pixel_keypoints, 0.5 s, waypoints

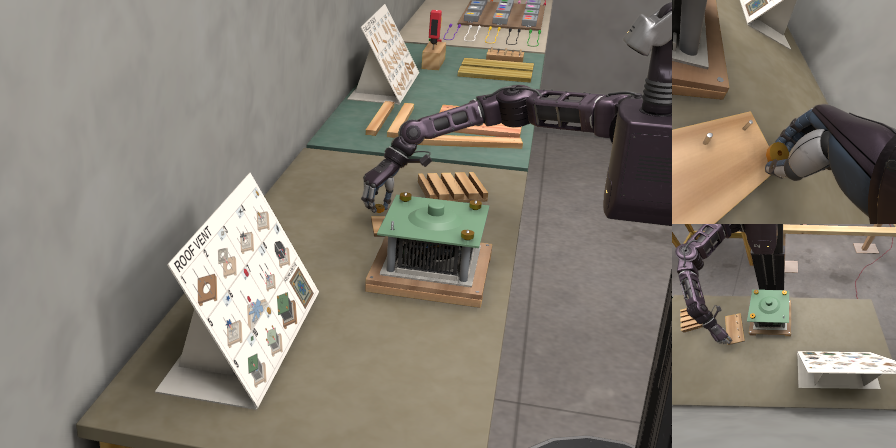R 107 -44 2218, -2 91 42, -87 19 -46, 20, tips 14 21 106, 17 55 106, 4 53 105, -8 34 55, -18 33 50. Base. Camera 951, 2 -90 -43

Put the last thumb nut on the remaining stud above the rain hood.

R546351457549419457541423459t500516496i500491497m500494497r500500500l501500499 B500500500
